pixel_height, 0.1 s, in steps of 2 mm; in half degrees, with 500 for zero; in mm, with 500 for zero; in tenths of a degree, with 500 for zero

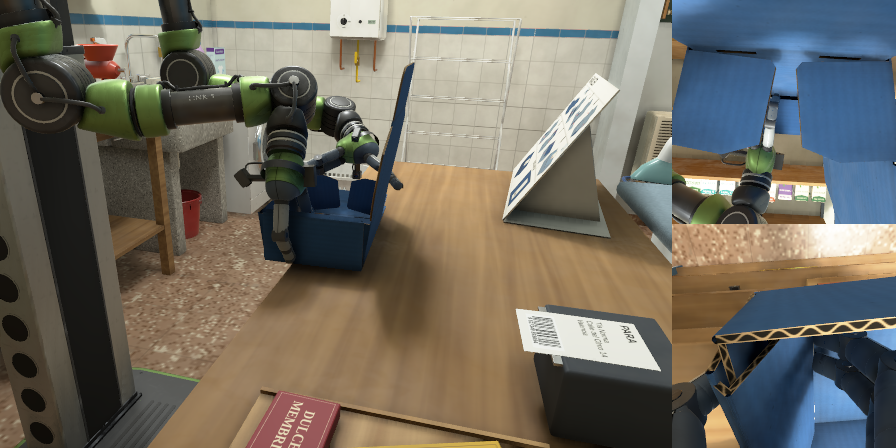R -58 322 703, 10 99 -3, 22 1 97, 33, tips 0 -23 144, 12 28 145, -12 27 146. L 24 282 915, -24 44 -86, 96 -2 -27, 126, tips 0 103 127, 12 -102 129, -12 -102 129. Base. Camera 1206, 1 37 93, 100 -3 0

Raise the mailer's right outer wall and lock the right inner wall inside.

R293248441500500500485t500521492i500482494m500481494 L340192458498500501500t500500500i500500500m500500500 B500500500
